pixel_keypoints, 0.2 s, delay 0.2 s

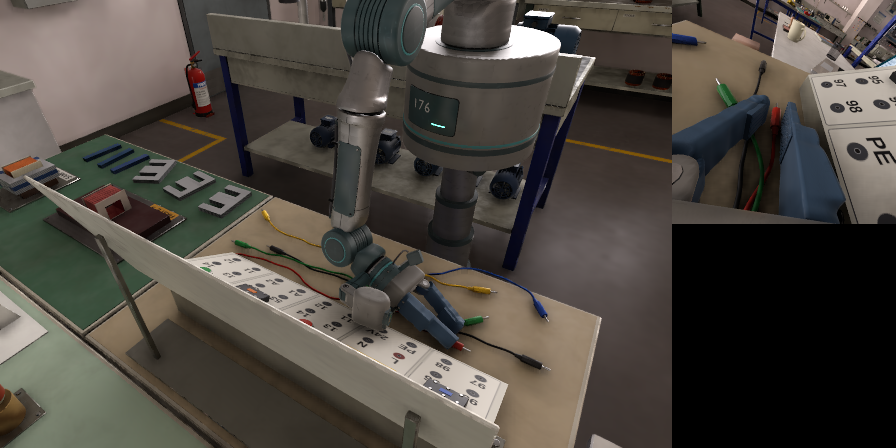R 195 194 718, 70 64 -32, -64 37 -67, 20. Camera 1418, -4 -80 -60

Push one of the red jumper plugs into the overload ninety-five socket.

R560598504617659507605681502
